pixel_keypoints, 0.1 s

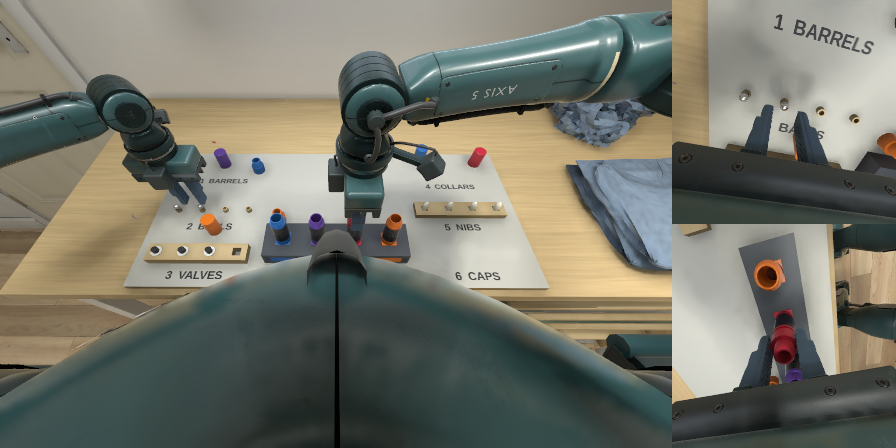R 35 -15 432, 0 54 84, 0 84 -54, 28. L -298 -55 534, 0 53 85, 100 -1 0, 26. Base. Head 0 57. Camera 481, 0 -54 -84

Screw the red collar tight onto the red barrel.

R526409510522480489517493527 L323393501 B500500500
